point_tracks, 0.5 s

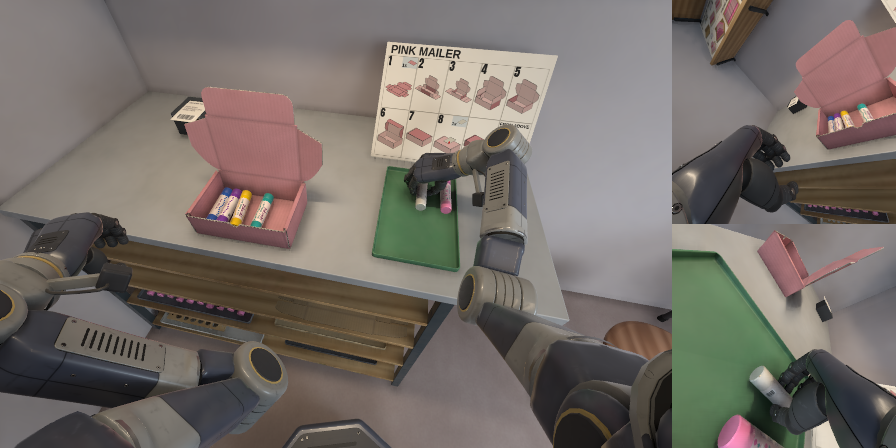R 222 -87 783, 2 34 94, -97 -20 9, 21, tips 15 26 125, 22 62 126, 4 63 125, -13 58 122, -28 58 109. L -344 46 475, -10 32 94, 24 93 -29, 29, tips 15 -25 124, 21 -69 125, 4 -68 125, -12 -69 122, -27 -71 109. Base. Head -6 50. Camera 1416, 0 -64 -77
0: (433.5, 165.9, 0.670)
1: (428.1, 191.2, 0.781)
2: (412.4, 188.2, 0.785)
3: (0.015, 0.026, 0.125)
4: (0.022, 0.062, 0.126)
5: (0.004, 0.063, 0.125)
6: (-0.013, 0.058, 0.122)
7: (-0.028, 0.058, 0.109)
10: (58.8, 229.6, 0.362)
11: (117.7, 267.1, 0.468)
12: (116.6, 237.5, 0.482)
13: (0.015, -0.025, 0.124)
14: (0.021, -0.069, 0.125)
15: (0.004, -0.068, 0.125)
16: (-0.012, -0.069, 0.122)
17: (-0.027, -0.071, 0.109)
base: (0.000, 0.000, 0.000)
head: (-0.097, 0.871)

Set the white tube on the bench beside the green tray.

0: (435.7, 160.3, 0.657)
1: (427.0, 186.2, 0.769)
2: (416.9, 184.3, 0.771)
3: (0.017, 0.045, 0.119)
4: (0.021, 0.049, 0.122)
5: (0.004, 0.059, 0.124)
6: (-0.013, 0.056, 0.121)
7: (-0.028, 0.057, 0.109)
10: (58.6, 229.7, 0.362)
11: (117.6, 267.1, 0.468)
12: (116.5, 237.7, 0.482)
13: (0.015, -0.024, 0.124)
head: (-0.096, 0.870)
